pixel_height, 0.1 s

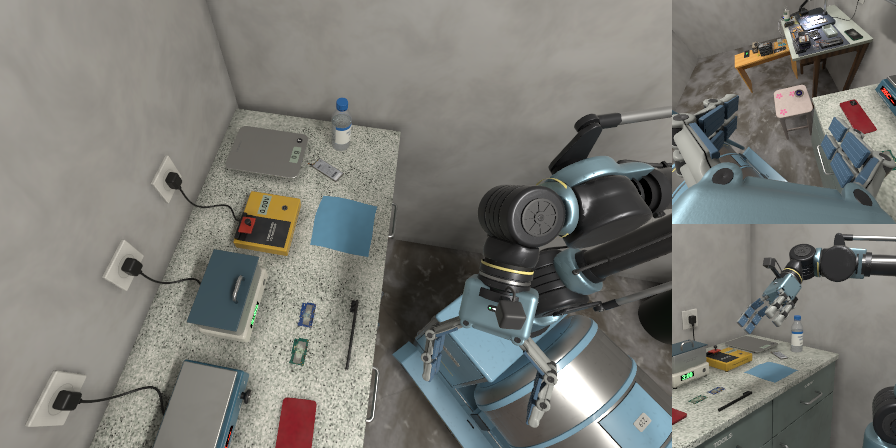R 201 531 20, -16 56 -81, -84 36 41, 120. Camera 843, 1 88 47, 100 -1 0

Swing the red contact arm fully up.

R454369309502510502501
